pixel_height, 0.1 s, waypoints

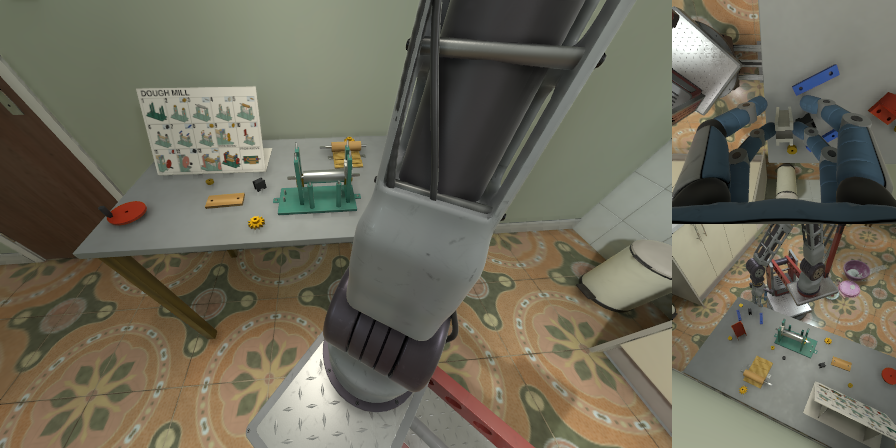R 249 372 458, 0 100 0, -13 0 99, 35, tips 18 -26 147, 18 26 146, -18 16 150, -18 -16 149. Base. Head -51 47. Camera 480, 0 73 68, 100 0 0

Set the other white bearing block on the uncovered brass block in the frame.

R415161193500458500499t500501499i500500500m500486495r500514495 B500500500 E501500
